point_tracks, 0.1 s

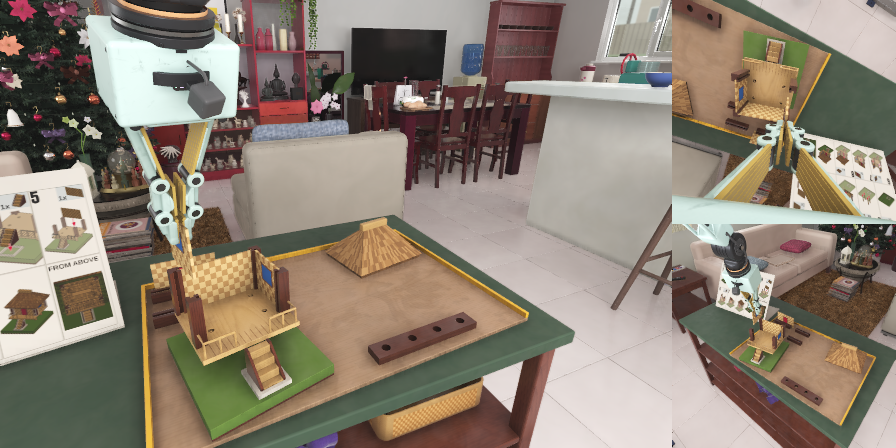R -213 0 507, -21 77 61, -77 25 -58, 3. Base. Camera 435, -1 -92 -39
0: (171.0, 142.0, 0.435)
1: (184.3, 220.6, 0.514)
2: (166.9, 224.8, 0.501)
base: (0.000, 0.000, 0.000)

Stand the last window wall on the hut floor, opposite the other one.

0: (165.6, 151.1, 0.427)
1: (180.1, 229.3, 0.506)
2: (164.3, 233.0, 0.495)
